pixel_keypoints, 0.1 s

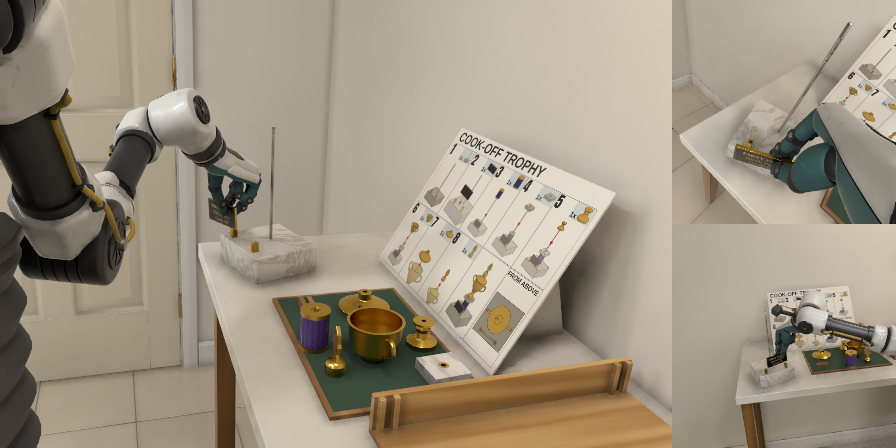R -187 -28 1133, -17 82 55, 80 -21 57, 0, tips 15 37 125, 24 51 126, 6 53 125, -10 43 56, -22 42 51. Base. Camera 498, 6 -94 -34

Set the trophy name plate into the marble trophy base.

R403385504392477503402474503t503512496i499498499m500496498r500499500l500500500 B500500500
